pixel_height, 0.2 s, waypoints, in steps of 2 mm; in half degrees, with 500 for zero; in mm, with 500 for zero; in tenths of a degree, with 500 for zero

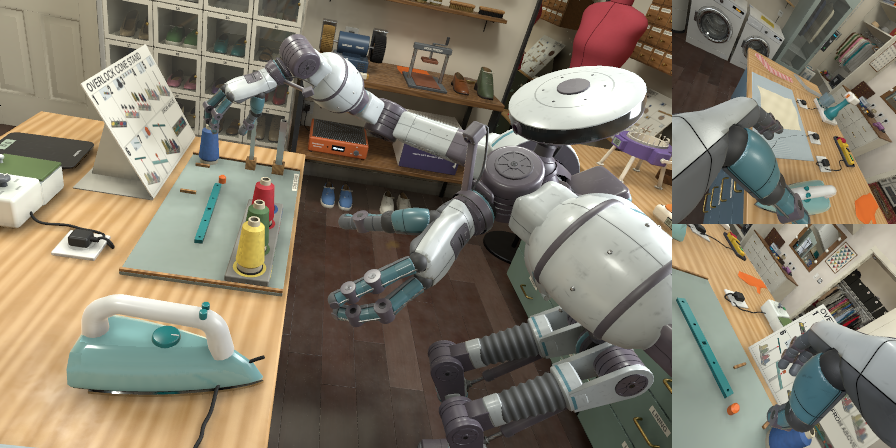R -194 475 1197, -30 95 11, -82 -21 -53, 60, tips 22 18 153, 34 98 155, 9 98 154. L 79 359 518, -89 43 13, 3 -22 97, 119, tips 21 14 152, 30 -130 154, 6 -130 154. Base. Camera 1523, 9 51 85, 98 -18 0

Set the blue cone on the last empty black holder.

R221119522501500501501t500500500i500500500m500500500 L346258581 B500500500
